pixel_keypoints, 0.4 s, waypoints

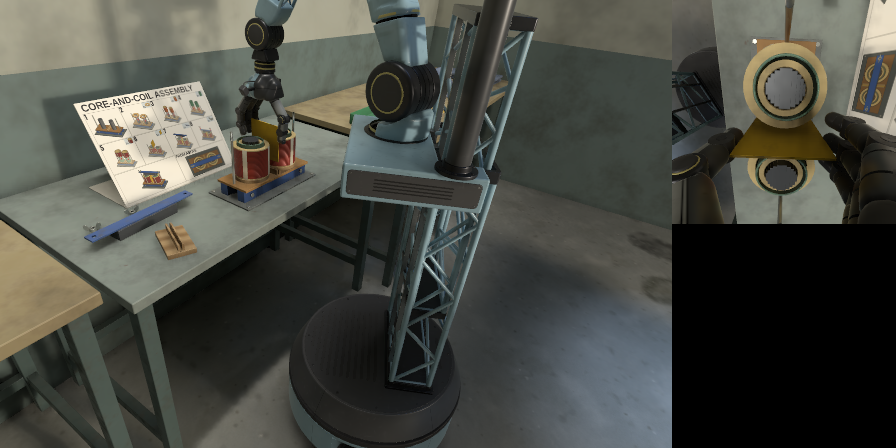R -221 -289 1248, -9 85 51, -83 -35 44, 107, tips 0 -67 176, 30 62 178, 0 63 178, -30 61 178. Base. Camera 1394, 8 -85 -53

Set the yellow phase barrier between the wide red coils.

R428323518442386521416372515t500502500i500500500m500495500r500500500 B500500500
